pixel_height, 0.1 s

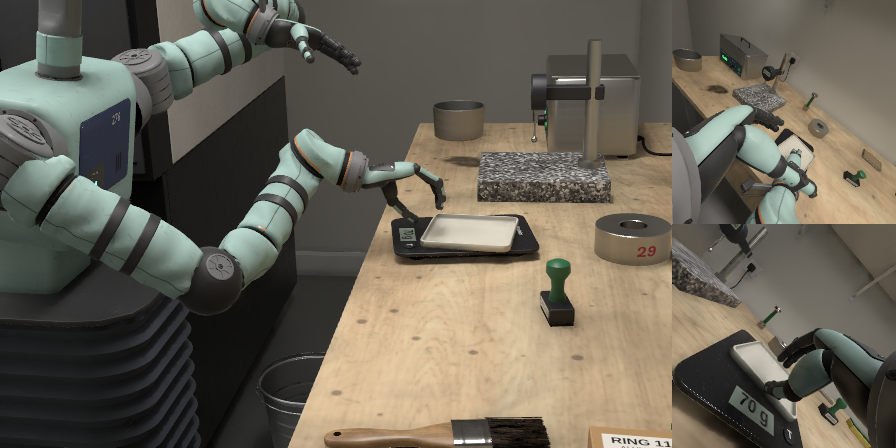R 120 469 1414, 55 83 -1, 83 -55 -3, 32, tips 13 17 105, 17 62 105, 4 61 105. L -16 239 1462, 55 44 -71, -69 -24 -68, 81, tips 13 10 103, 18 -89 104, 3 -89 105. Camera 528, -1 33 95, 100 4 0

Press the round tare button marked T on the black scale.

R424208059500500500501t500500500i500500500m500500500 L332060289500500500500
